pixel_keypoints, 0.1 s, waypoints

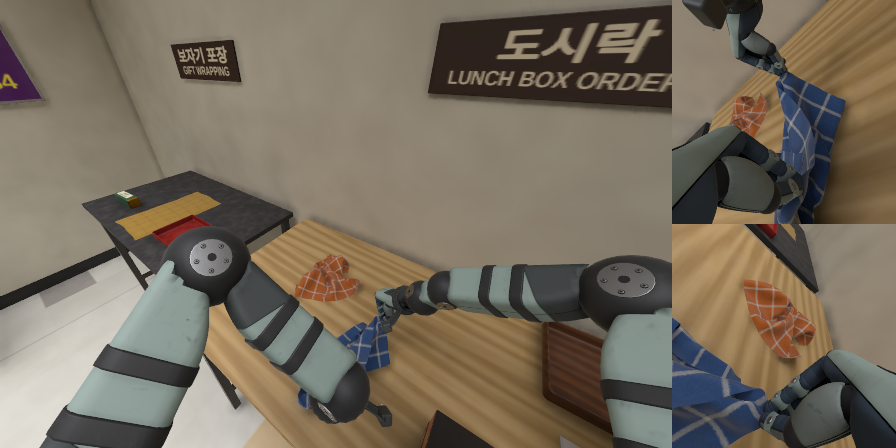R 129 253 669, 0 83 56, -42 -51 75, 0, tips 13 27 104, 16 36 103, 3 36 104, -11 38 102. L 23 347 534, 0 83 56, -16 55 -82, 0, tips 12 -36 104, 16 -42 105, 2 -39 106, -10 -39 102. Base. Camera 695, 0 -83 -56

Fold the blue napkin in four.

R555573413551627422546618423t501512496i500493497m501498499r500500500 L501661428500721429501701442t503486494i500510496m501505497r500500500 B500499501
